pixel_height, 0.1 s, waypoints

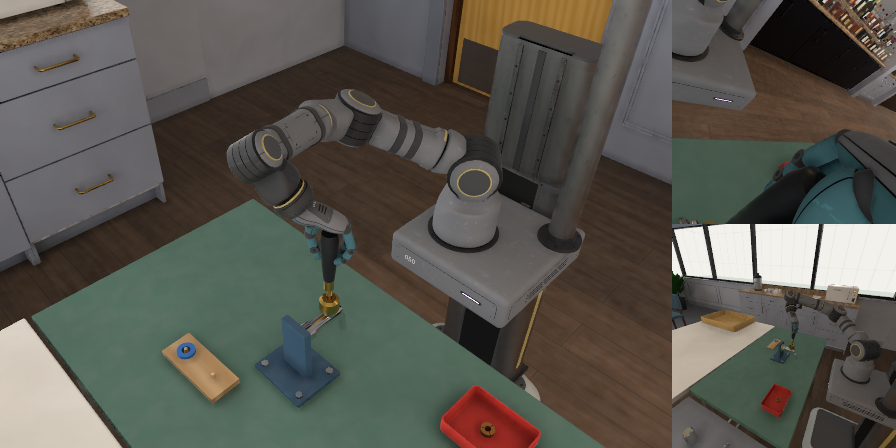R -8 670 727, 0 100 0, 99 0 -14, 20, tips 13 21 104, 20 54 106, 5 52 105. Base. Camera 899, 0 64 77, 100 0 0

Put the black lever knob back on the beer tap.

R329255227500500499485t502519494i498488496m500491496 B500500500
